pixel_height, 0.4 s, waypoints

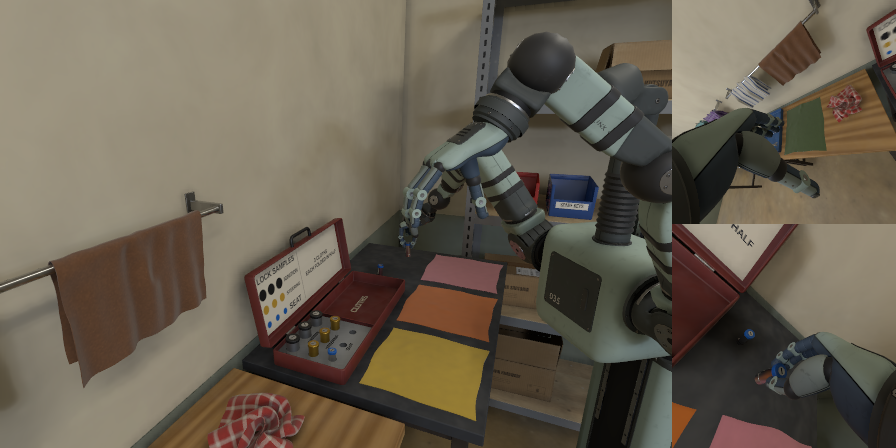R 241 490 1285, -1 100 0, -77 -1 63, 11, tips 12 26 105, 20 49 106, 5 50 105, -9 36 47. L 139 145 488, 0 100 0, 99 0 16, 81, tips 13 10 103, 18 -89 104, 3 -89 105, -11 -90 102. Base. Camera 616, -1 30 95, 100 2 0

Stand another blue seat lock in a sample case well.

R398252128500479502489t503511497i499492498m500496499r500501500 L446213472500500500500 B500500500
